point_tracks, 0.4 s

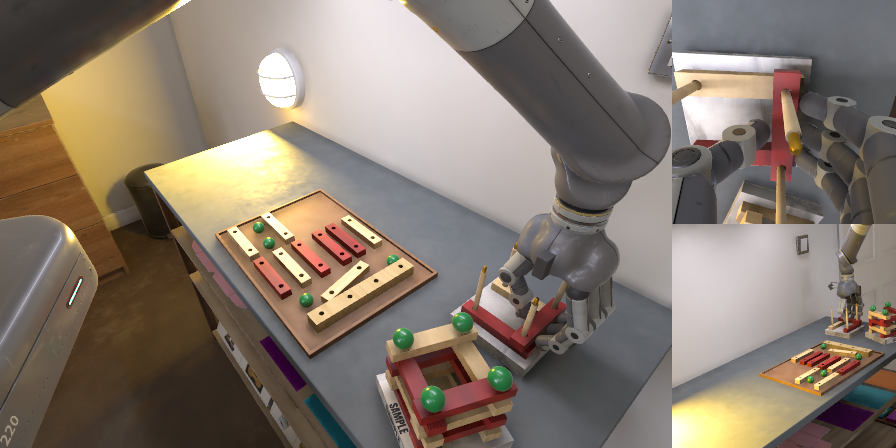R 304 137 566, 7 81 59, 60 43 -67, 25, tips 0 -25 176, 30 23 178, 0 23 178, -30 23 179. Base. Camera 531, -6 -80 -60
0: (563.1, 253.8, 0.495)
1: (526.6, 306.7, 0.581)
2: (555.8, 324.8, 0.551)
3: (0.000, -0.025, 0.176)
4: (0.030, 0.023, 0.178)
5: (0.000, 0.023, 0.178)
6: (-0.030, 0.023, 0.179)
base: (0.000, 0.000, 0.000)

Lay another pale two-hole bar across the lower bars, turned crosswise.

0: (575.9, 221.6, 0.464)
1: (534.9, 282.3, 0.550)
2: (566.4, 300.2, 0.520)
6: (-0.030, 0.024, 0.179)
